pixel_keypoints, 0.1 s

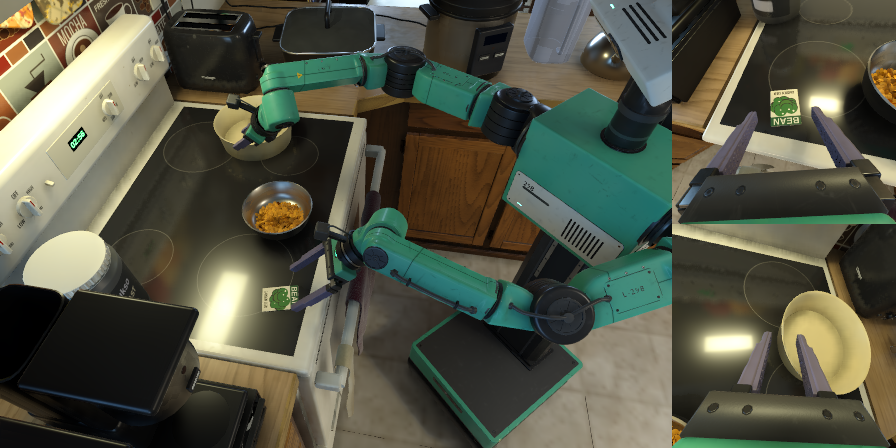R -235 -212 1073, -54 9 84, 37 -87 33, 36. L -77 123 856, -72 48 50, -9 -78 62, 80. Camera 1705, -4 -62 -78

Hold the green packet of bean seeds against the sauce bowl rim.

R423352504400385503410359503 L504551500
